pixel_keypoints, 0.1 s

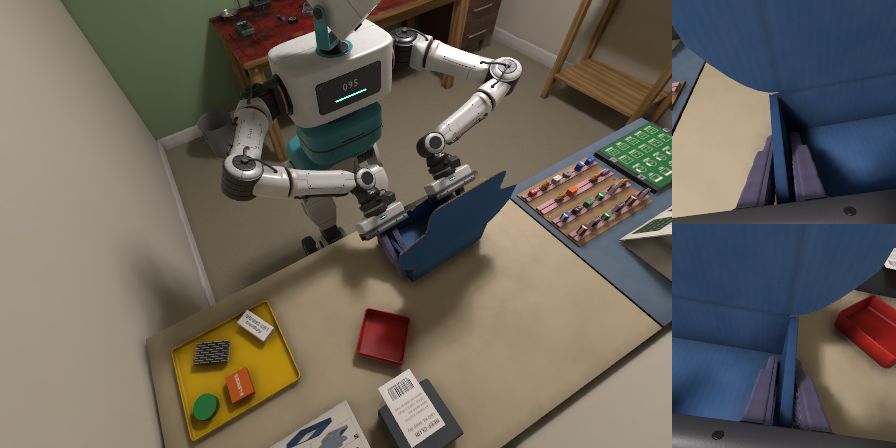R 184 118 891, 47 88 7, -85 47 -25, 17. L 379 12 943, 47 88 7, -86 47 -21, 17. Base. Camera 824, -10 -59 -80

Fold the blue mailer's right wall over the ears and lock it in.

R548507504575562503562574500 L615451504628512503640501504 B500500500
